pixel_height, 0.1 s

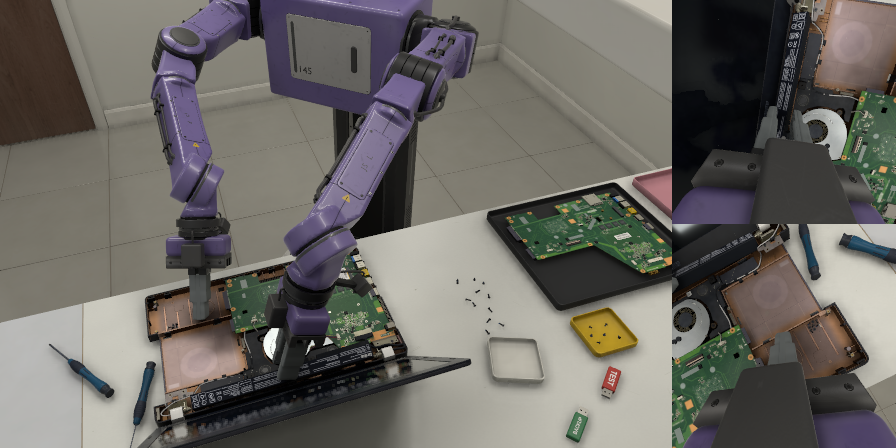R -244 724 618, -2 80 -60, -100 0 3, 0. L -95 699 495, -28 93 -22, -30 13 95, 21. Camera 746, -2 66 75, 100 3 0

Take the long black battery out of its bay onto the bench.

R201315009502500500500 L284365044500500500479
